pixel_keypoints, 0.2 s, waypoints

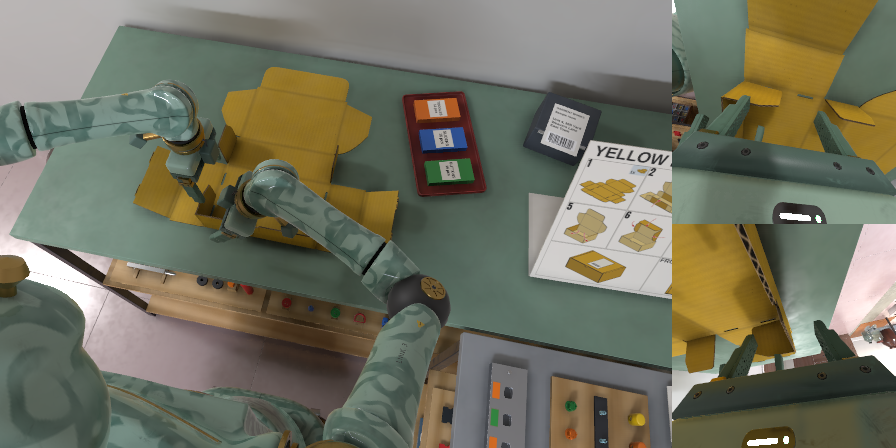R -219 -14 915, -58 21 79, -23 89 -40, 80. L -258 -96 935, 3 43 90, 21 -89 41, 90. Base. Camera 903, 0 -40 -92

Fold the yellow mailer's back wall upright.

R414465500390481484387496517 L352379505380394506362468505 B500500500
